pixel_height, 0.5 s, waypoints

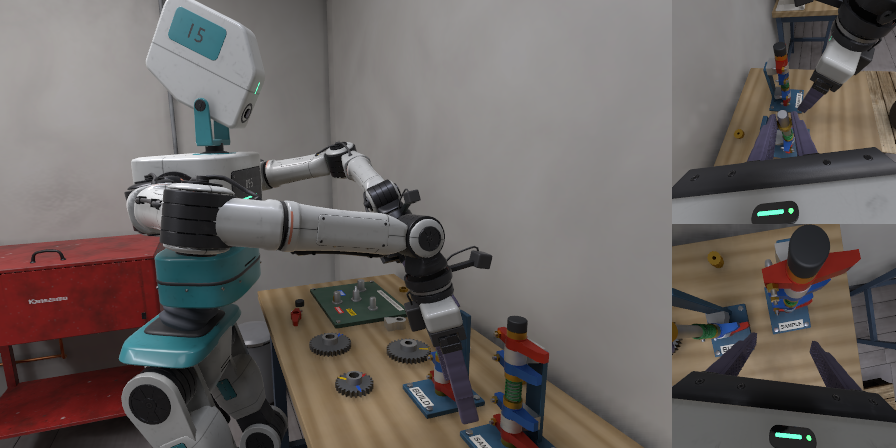R 180 390 594, 26 97 0, -3 1 -100, 100. L 190 306 730, 36 71 -60, -85 0 -52, 27. Base. Camera 491, -1 20 98, 100 3 0

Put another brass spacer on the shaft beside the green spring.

R458390101 L443328141500500500513 B500500500
